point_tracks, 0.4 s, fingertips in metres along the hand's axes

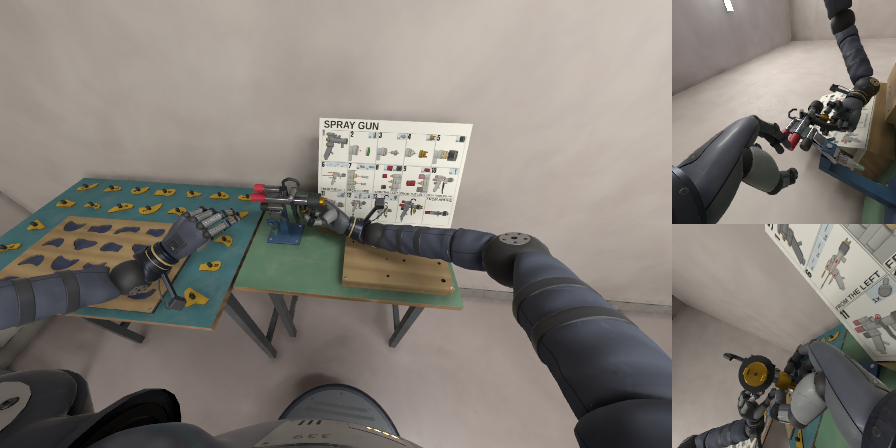R -95 -31 584, -87 9 -49, -42 -67 61, 14, tips 17 25 108, 18 64 107, 7 45 63, -10 43 56, -22 41 51. L -261 -7 551, 49 -44 75, -62 44 65, 30, tips 15 -25 125, 24 -70 125, 6 -69 126, -10 -40 66, -21 -40 59. Base. Camera 1393, 0 -67 -74
0: (338.0, 208.4, 0.643)
1: (300.5, 215.2, 0.574)
2: (296.4, 206.9, 0.595)
3 thumb: (0.017, 0.025, 0.108)
4 index: (0.018, 0.064, 0.107)
5 middle: (0.007, 0.045, 0.063)
6 ring: (-0.010, 0.043, 0.056)
7 little: (-0.022, 0.041, 0.051)
10: (179.7, 245.3, 0.460)
11: (226.0, 224.4, 0.567)
12: (232.2, 215.4, 0.534)
13 thumb: (0.015, -0.025, 0.125)
14 index: (0.024, -0.070, 0.125)
15 middle: (0.006, -0.069, 0.126)
16 ring: (-0.010, -0.040, 0.066)
17 little: (-0.021, -0.040, 0.059)
base: (0.000, 0.000, 0.000)

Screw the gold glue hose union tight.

0: (339.6, 211.2, 0.636)
1: (300.0, 215.5, 0.573)
2: (297.1, 206.4, 0.596)
3 thumb: (0.017, 0.025, 0.107)
4 index: (0.018, 0.067, 0.107)
5 middle: (0.007, 0.043, 0.071)
6 ring: (-0.010, 0.041, 0.062)
7 little: (-0.021, 0.040, 0.056)
10: (179.8, 245.3, 0.460)
11: (226.0, 224.4, 0.567)
12: (232.2, 215.5, 0.535)
13 thumb: (0.015, -0.025, 0.124)
16 ring: (-0.010, -0.040, 0.065)
